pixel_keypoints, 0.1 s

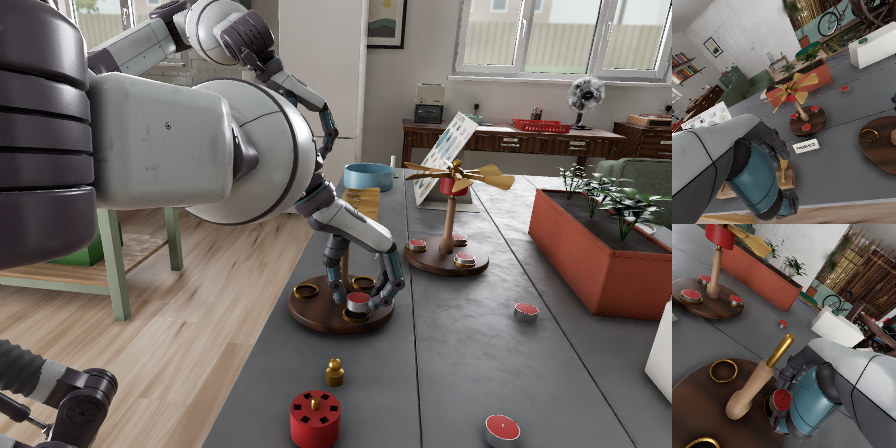R 38 114 705, -3 94 35, 100 6 -7, 34, tips 21 29 153, 35 82 155, 9 83 154. L -68 -161 950, -3 94 34, -98 4 -20, 52, tips 21 -21 153, 34 -94 155, 9 -94 155. Base. Camera 406, 3 -94 -34

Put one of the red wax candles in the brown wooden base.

R557491507531593500570593513t500494500i500510499m500507500 L469304500t500500500m500500500 B500500500
